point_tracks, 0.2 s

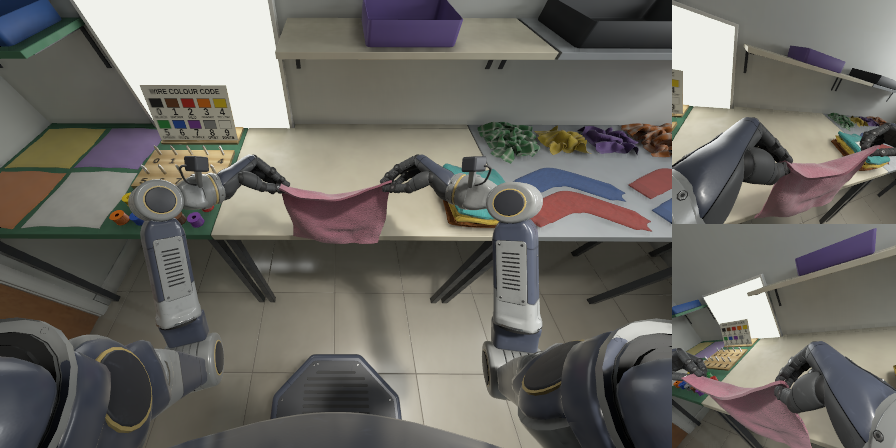R 115 -89 547, -82 26 51, 1 -89 46, 0, tips 14 39 124, 20 54 125, 4 54 125, -13 49 122, -28 51 109. L -117 -88 548, 82 27 51, 0 89 -46, 0, tips 8 -40 124, 18 -48 125, 3 -52 127, -13 -47 122, -28 -48 109. Base. Head 0 55. Camera 1407, 0 -57 -82
0: (442.2, 162.9, 0.486)
1: (386.7, 187.2, 0.543)
2: (385.9, 179.8, 0.552)
3: (0.014, 0.039, 0.124)
4: (0.020, 0.054, 0.125)
5: (0.004, 0.054, 0.125)
6: (-0.013, 0.049, 0.122)
7: (-0.028, 0.051, 0.109)
10: (227.0, 162.8, 0.486)
11: (282.4, 187.4, 0.543)
12: (283.3, 180.2, 0.552)
13: (0.008, -0.040, 0.124)
14: (0.018, -0.048, 0.125)
15: (0.003, -0.052, 0.127)
16: (-0.013, -0.047, 0.122)
17: (-0.028, -0.048, 0.109)
base: (0.000, 0.000, 0.000)
head: (0.002, 0.958)

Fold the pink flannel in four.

0: (439.2, 168.1, 0.502)
1: (385.7, 191.5, 0.559)
2: (384.9, 184.4, 0.568)
3: (0.017, 0.058, 0.116)
4: (0.020, 0.043, 0.121)
5: (0.004, 0.049, 0.123)
7: (-0.028, 0.052, 0.109)
10: (230.2, 167.8, 0.503)
11: (283.6, 191.5, 0.560)
12: (284.4, 184.4, 0.569)
13: (0.017, -0.064, 0.115)
14: (0.019, -0.036, 0.120)
15: (0.005, -0.042, 0.122)
16: (-0.012, -0.047, 0.121)
